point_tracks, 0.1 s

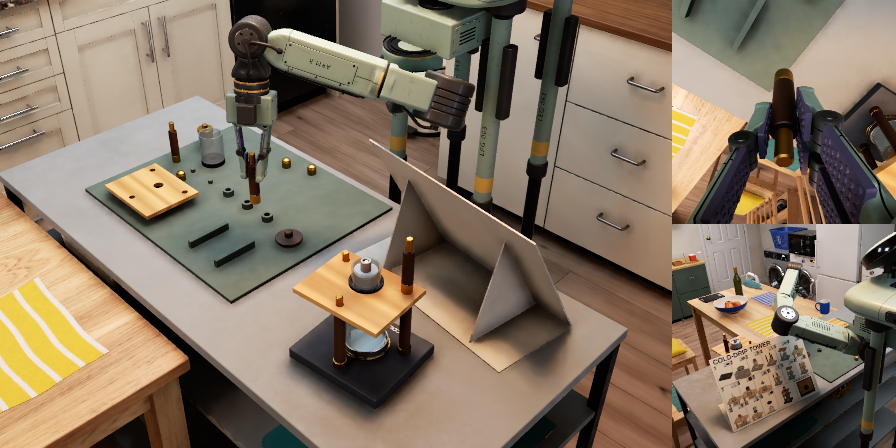R -156 -103 1495, -3 91 41, 99 9 -14, 19. Base. Camera 1828, -1 -81 -58
0: (251.0, 106.0, 1.446)
1: (242.0, 167.3, 1.498)
2: (262.1, 169.0, 1.492)
base: (0.000, 0.000, 0.000)

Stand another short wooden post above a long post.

0: (263.1, 116.4, 1.403)
1: (256.1, 179.7, 1.453)
2: (273.0, 180.7, 1.450)
